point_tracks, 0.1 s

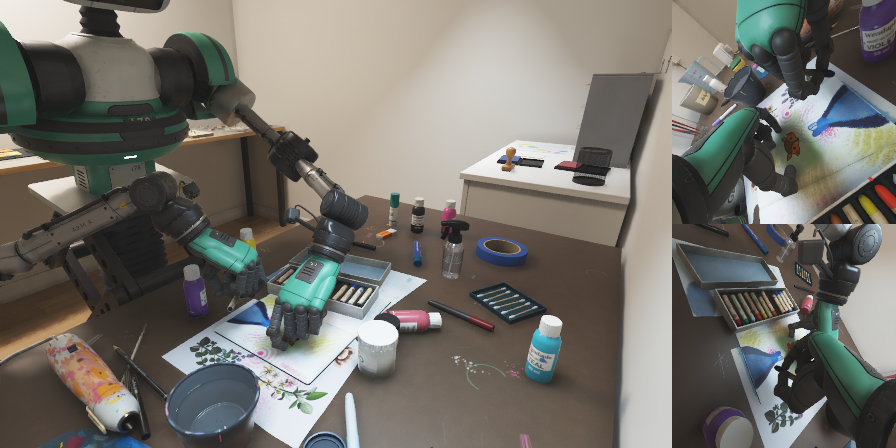R -162 129 623, -1 94 33, 100 -1 7, 0, tips 18 36 106, 19 53 108, 6 45 63, -11 43 56, -22 42 51. L -61 185 610, -1 94 35, 58 -28 77, 37, tips 15 -12 111, 15 -83 114, 6 -44 74, -10 -40 66, -22 -39 60. Base. Camera 406, 0 -93 -37
0: (232.9, 232.9, 0.584)
1: (232.5, 299.6, 0.623)
2: (244.6, 299.3, 0.624)
3: (0.018, 0.036, 0.106)
4: (0.019, 0.053, 0.108)
5: (0.006, 0.045, 0.063)
6: (-0.011, 0.043, 0.056)
7: (-0.022, 0.042, 0.051)
10: (296.1, 270.4, 0.568)
11: (309.0, 326.9, 0.631)
12: (286.4, 344.6, 0.588)
13: (0.015, -0.012, 0.111)
14: (0.015, -0.083, 0.114)
15: (0.006, -0.044, 0.074)
16: (-0.010, -0.040, 0.066)
17: (-0.022, -0.039, 0.060)
base: (0.000, 0.000, 0.000)

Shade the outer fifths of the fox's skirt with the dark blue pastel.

0: (226.9, 236.2, 0.572)
1: (228.0, 303.3, 0.613)
2: (240.7, 302.0, 0.617)
3: (0.020, 0.053, 0.097)
4: (0.023, 0.036, 0.093)
10: (296.0, 277.3, 0.572)
11: (310.1, 330.7, 0.640)
12: (286.3, 350.5, 0.594)
13: (0.016, -0.010, 0.112)
14: (0.014, -0.088, 0.116)
